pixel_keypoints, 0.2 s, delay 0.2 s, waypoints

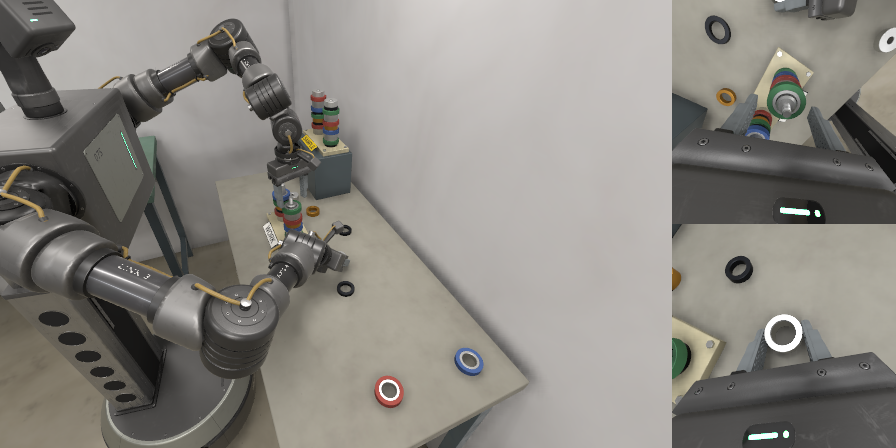R 6 101 920, 37 19 91, 84 35 -42, 47. L -125 -74 893, -2 79 62, -74 41 -54, 71. Base. Camera 667, 1 -78 -62

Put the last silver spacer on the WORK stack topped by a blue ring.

R484544500493544498510556502 L464371477453441478479424480 B500500500
